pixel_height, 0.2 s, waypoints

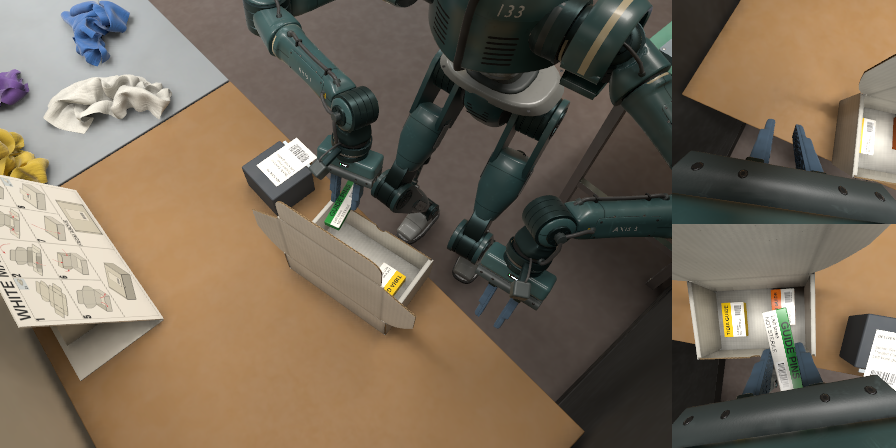R -37 839 513, -12 97 -21, -89 -1 46, 31. L 211 866 287, -29 88 -38, -79 1 62, 26. Base. Camera 1001, -6 88 48, 100 7 0

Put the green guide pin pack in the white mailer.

R359224133499512500497 L490313135 B500500500
